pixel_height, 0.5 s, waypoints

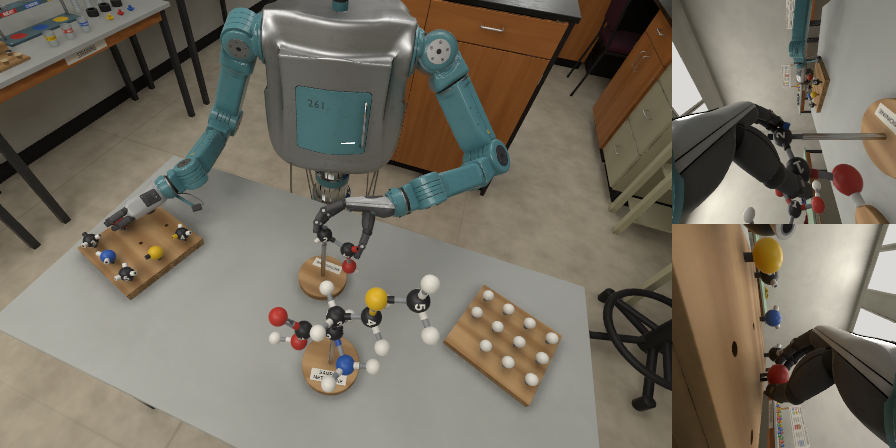R -532 727 593, -80 60 -5, -27 -44 -86, 32, tips 15 23 125, 23 70 126, 7 71 126. L 34 604 459, -52 57 -64, 86 36 -37, 90, tips 14 6 124, 24 -98 125, 7 -99 125. Base. Camera 779, 4 77 64, 100 -5 0

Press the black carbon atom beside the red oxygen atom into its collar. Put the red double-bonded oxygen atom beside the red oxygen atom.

R120220053500500500482t500508498i500496499m499495498 L337239175500500500480t503456499i498518503m500519500 B500500500
